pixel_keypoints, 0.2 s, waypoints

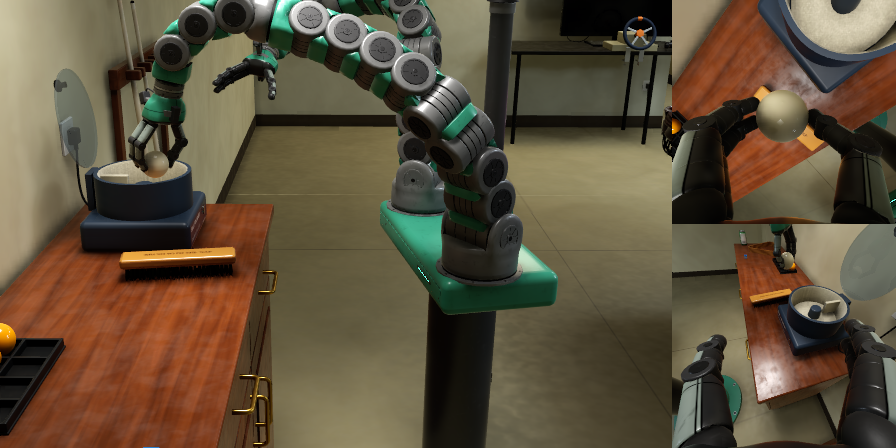R -232 -341 2058, -30 70 -65, -95 -21 22, 126, tips 0 -75 146, 12 74 147, -12 74 147. L -377 -130 1695, -24 90 36, 69 -10 72, 50, tips 0 33 145, 12 -34 146, -12 -34 146. Camera 693, 0 -94 -34

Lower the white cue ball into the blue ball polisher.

R425259500435306500382292500 L325319530330397525307399534t500483496i500514497m500514497
